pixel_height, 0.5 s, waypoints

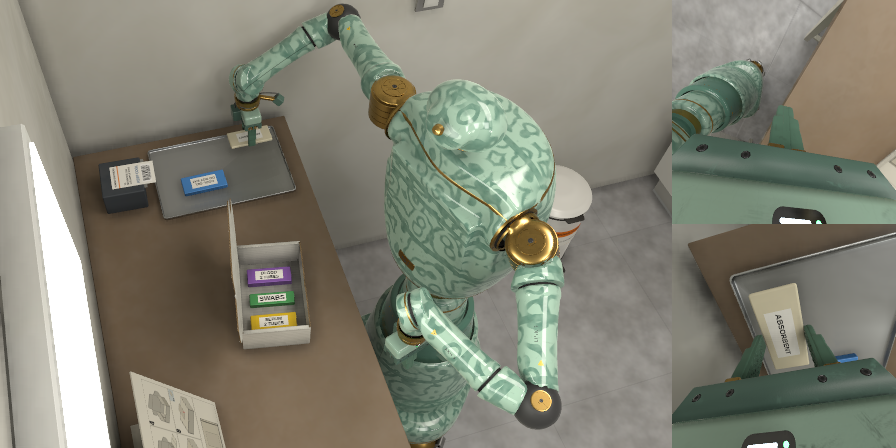R -159 1642 1479, -1 100 0, 32 0 -95, 55. L 242 1555 744, 4 100 -8, -83 -1 -56, 0. Base. Camera 1705, 4 81 58, 100 -5 0

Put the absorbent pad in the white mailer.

R261174105499509500494 L407361151500500500500 B500500500
